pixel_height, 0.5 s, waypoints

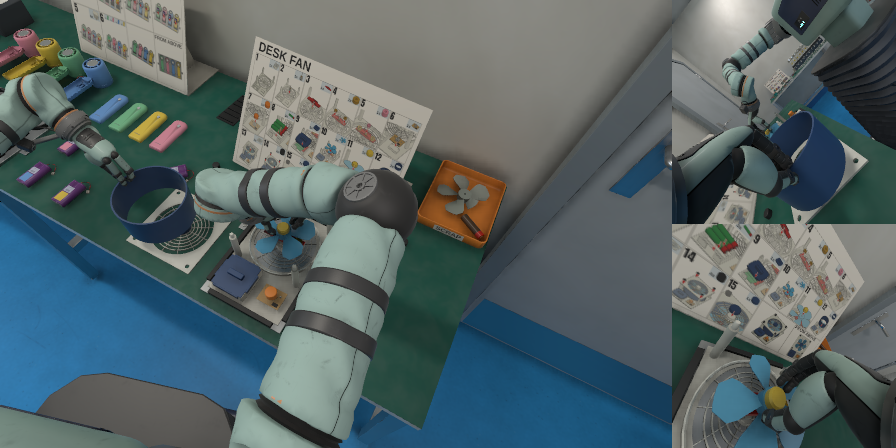R -79 657 419, 1 100 0, 89 0 46, 32, tips 12 17 104, 18 61 106, 3 61 105. L -413 626 504, 25 96 -13, -85 29 45, 0, tips 12 -33 104, 18 -41 105, 4 -43 105. Base. Camera 738, 4 84 55, 100 -4 0

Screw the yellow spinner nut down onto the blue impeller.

R282225082500378501501t500500500i500501500m500500500 L123179113t507463476i496533474m501516489 B500500500
